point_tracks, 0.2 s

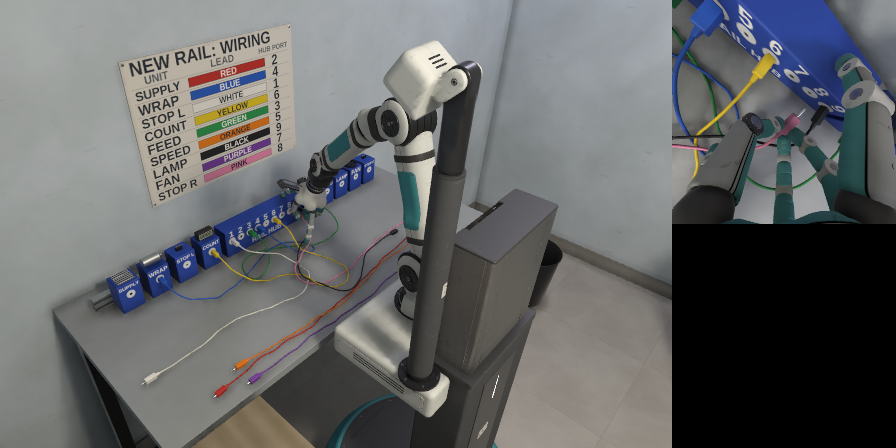R -108 -28 1619, -31 56 77, 83 -24 51, 9, tips 0 -12 147, 89 -29 145, 7 11 147, -7 10 146, -89 -29 145. Base. Camera 969, 1 -82 -57
0: (311.6, 191.7, 1.527)
1: (297.5, 215.5, 1.612)
2: (305.2, 213.4, 1.627)
3: (0.000, -0.012, 0.147)
4: (0.089, -0.029, 0.145)
5: (0.007, 0.011, 0.147)
6: (-0.007, 0.010, 0.146)
7: (-0.089, -0.029, 0.145)
base: (0.000, 0.000, 0.000)

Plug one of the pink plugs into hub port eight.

0: (309.8, 191.7, 1.535)
1: (297.1, 215.0, 1.622)
2: (302.4, 213.6, 1.632)
3: (0.000, -0.008, 0.145)
4: (0.094, -0.031, 0.143)
5: (0.005, 0.007, 0.145)
6: (-0.006, 0.008, 0.145)
7: (-0.094, -0.030, 0.142)
